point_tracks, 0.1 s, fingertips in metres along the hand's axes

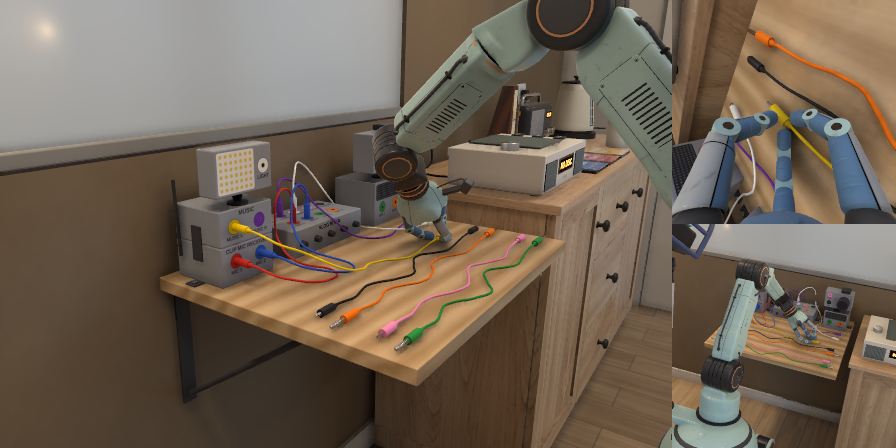R 206 17 1122, 42 55 72, -45 82 -36, 17, tips 0 -17 146, 14 8 147, -14 8 147. Base. Camera 348, 0 -96 -28
0: (418.1, 196.6, 1.035)
1: (440.4, 223.7, 1.129)
2: (433.3, 238.9, 1.115)
3 thumb: (0.000, -0.017, 0.146)
4 index: (0.014, 0.008, 0.147)
5 middle: (-0.014, 0.008, 0.147)
base: (0.000, 0.000, 0.000)

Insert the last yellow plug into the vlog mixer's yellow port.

0: (417.9, 200.9, 1.041)
1: (440.5, 227.7, 1.133)
2: (433.4, 242.9, 1.120)
4 index: (0.014, 0.009, 0.147)
5 middle: (-0.014, 0.009, 0.147)
